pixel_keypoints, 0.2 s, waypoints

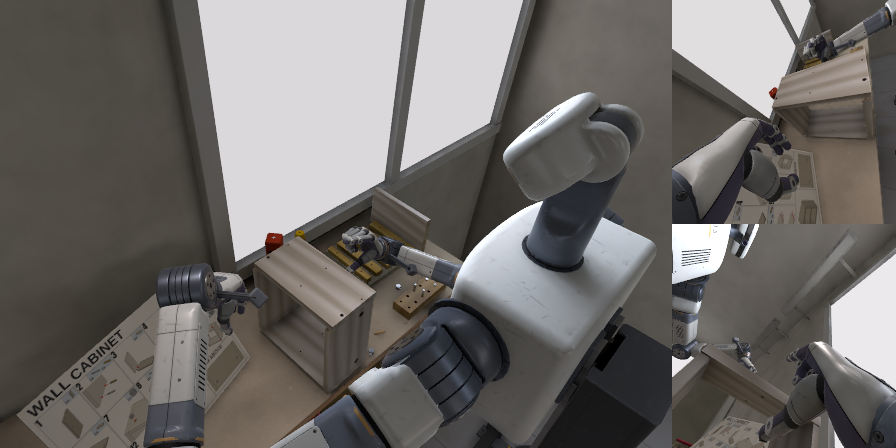R 24 84 1120, -73 41 -55, 4 -77 -64, 72, tips 15 -12 123, 15 105 124, 6 44 76, -10 40 66, -21 39 60. L -200 182 886, -3 77 64, -12 63 -77, 36, tips 15 -21 124, 24 -73 126, 7 -73 125, -10 -40 66, -22 -39 59. Base. Camera 1031, 4 -77 -64

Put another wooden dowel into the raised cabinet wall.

R545515503511564501512529509t500516501i500489501m500500498r500500500l500500500 L389572504393653505400623500t500500500m500500500r500500500l500500500 B500500500
